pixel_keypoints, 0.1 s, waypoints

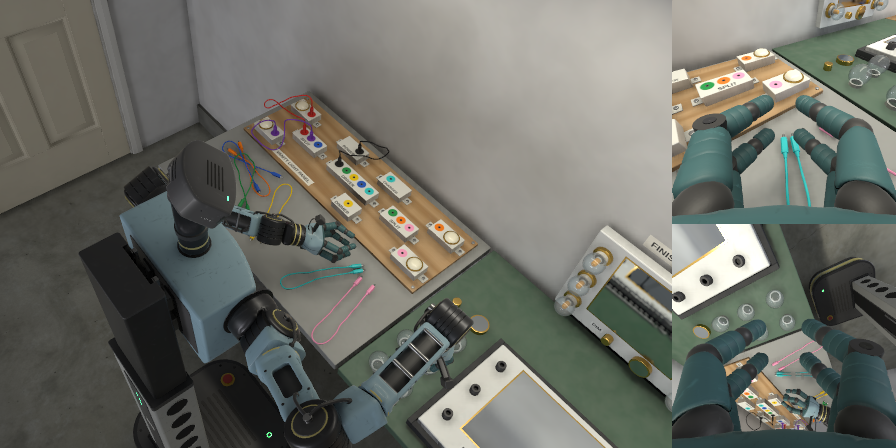R 177 288 1313, -11 50 86, -96 17 -22, 31, tips 19 -24 131, 19 24 131, -19 24 131, -19 -24 131. L 32 55 1722, 92 18 35, 8 79 -61, 19, tips 19 18 131, 19 -17 131, -19 -17 131, -19 18 131. Base. Camera 1500, 7 -61 -79

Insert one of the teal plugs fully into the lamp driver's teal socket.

R597674500595698501571708499t500500500i500501500m500500500r500500500 L468536515510550515507529517t500500501i500500500m500500500r500501500 B500500500
